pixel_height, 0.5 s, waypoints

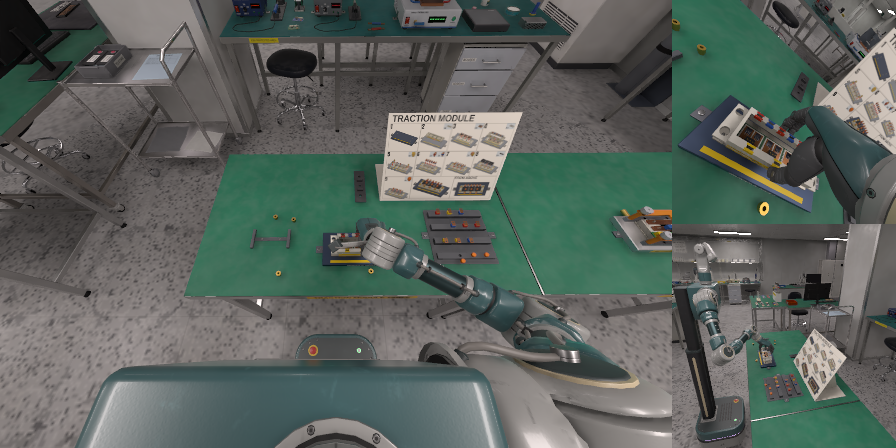R 80 631 295, -1 100 0, -2 0 100, 57, tips 15 10 125, 24 82 125, 7 82 126, -10 43 56, -22 42 51. Base. Head 0 60. Camera 689, 0 87 50, 100 0 0

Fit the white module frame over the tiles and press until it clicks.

R361242048499501498485t501514499i499493500m500493499r501500500l501499501 B501501500
